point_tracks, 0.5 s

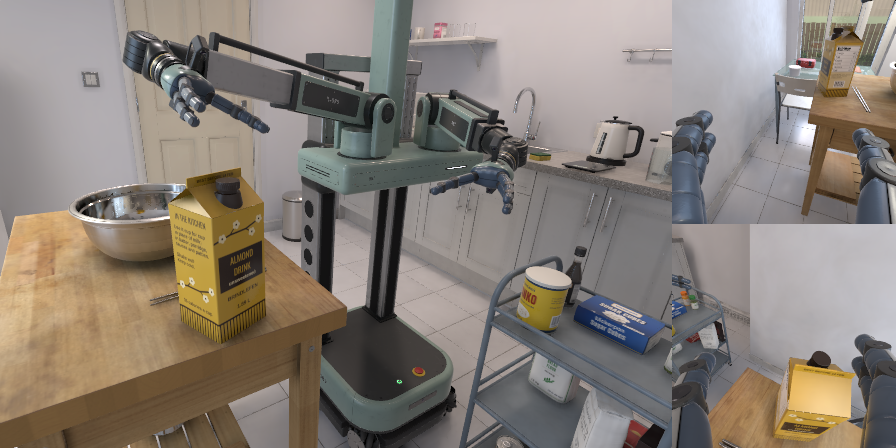R -167 -165 622, 73 58 -35, -48 8 -88, 126, tips 0 -75 146, 12 74 147, -12 74 147. L 273 -56 794, -63 47 -62, -76 -23 61, 126, tips 0 75 145, 12 -74 147, -12 -74 147. Camera 386, 5 -93 -36
0: (184.3, 84.0, 0.663)
1: (259.4, 125.4, 0.686)
2: (193.1, 110.8, 0.558)
3: (0.000, -0.075, 0.146)
4: (0.012, 0.074, 0.147)
5: (-0.012, 0.074, 0.147)
10: (492.4, 172.2, 0.868)
11: (436.5, 189.0, 0.839)
12: (506.6, 202.4, 0.750)
13: (0.000, 0.075, 0.145)
14: (0.012, -0.074, 0.147)
15: (-0.012, -0.074, 0.147)

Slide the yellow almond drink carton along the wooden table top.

0: (132.1, 131.1, 0.693)
1: (207.1, 164.7, 0.708)
2: (126.7, 173.2, 0.592)
10: (431.0, 169.1, 0.864)
11: (370.8, 183.8, 0.843)
12: (429.8, 199.0, 0.748)
